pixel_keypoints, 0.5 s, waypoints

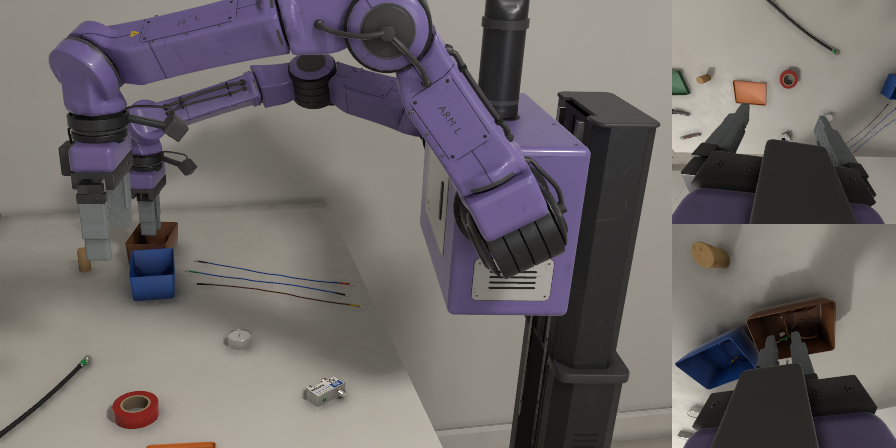R -368 4 1520, -2 93 38, 5 -38 93, 22. L -279 11 944, -2 93 38, -2 -38 93, 94. Base. Camera 652, 2 -93 -38

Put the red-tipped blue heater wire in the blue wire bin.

R363399472363492473369481473 L266371500286487500262540500 B500500500
